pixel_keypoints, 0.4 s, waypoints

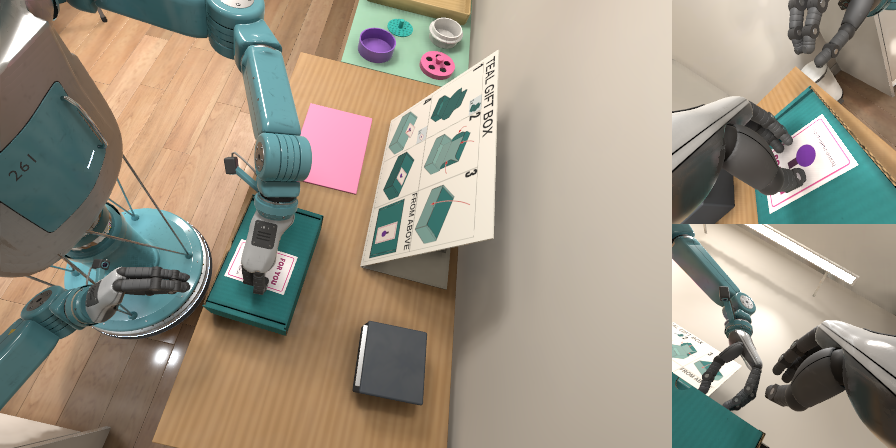R -252 97 549, 94 4 33, 32 -42 -85, 15, tips 15 32 125, 21 61 125, 4 62 125. L -133 76 616, -11 43 90, 19 -88 44, 34, tips 15 -22 124, 21 -71 125, 4 -71 125. Base. Camera 691, 12 -42 -90

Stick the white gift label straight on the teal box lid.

R258590500345592500344583500t500499500 L400511485414528490405574486t500500501i501500500m500500500 B500500500
